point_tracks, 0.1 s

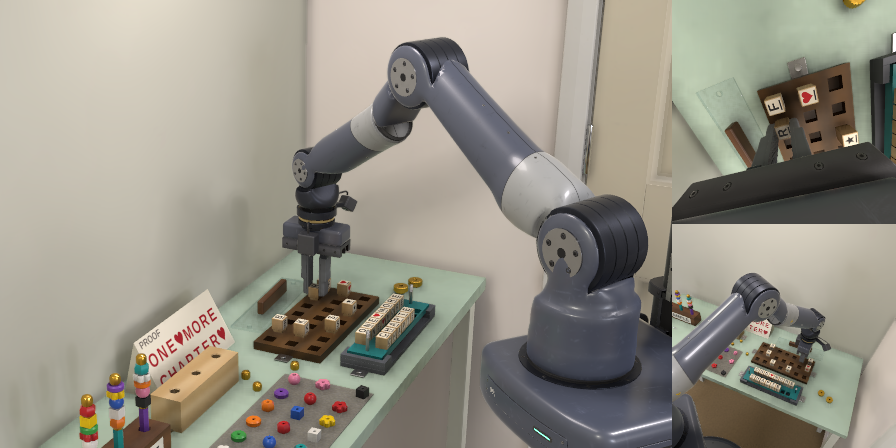R -36 112 1988, -2 94 35, 92 16 -37, 19. Base. Camera 836, 2 -94 -35
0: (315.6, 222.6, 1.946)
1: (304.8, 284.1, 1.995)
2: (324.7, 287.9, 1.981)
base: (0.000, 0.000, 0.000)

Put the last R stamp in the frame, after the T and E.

0: (315.5, 218.2, 1.943)
1: (309.4, 280.8, 1.989)
2: (319.7, 282.8, 1.981)
